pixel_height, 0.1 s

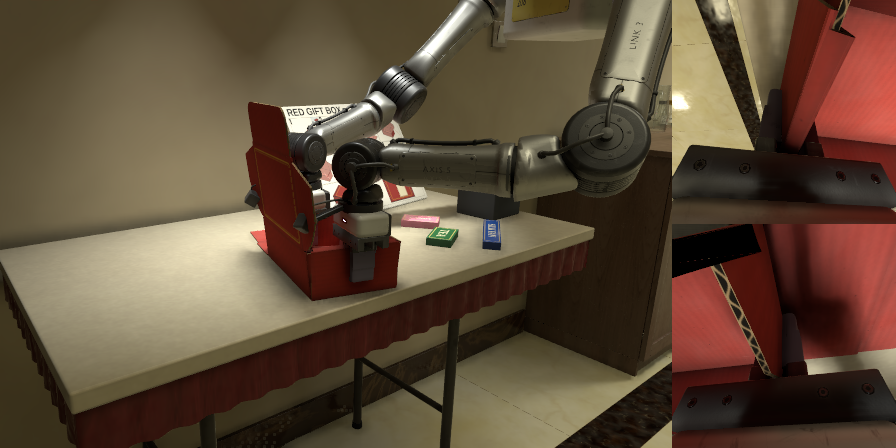R -54 312 1016, 6 100 3, -41 0 91, 3. L 40 300 807, 0 100 0, -40 0 92, 9. Base. Camera 338, 0 27 96, 100 -1 0

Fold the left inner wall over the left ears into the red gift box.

R307239024500499499497 L358280022500500500501 B500500500
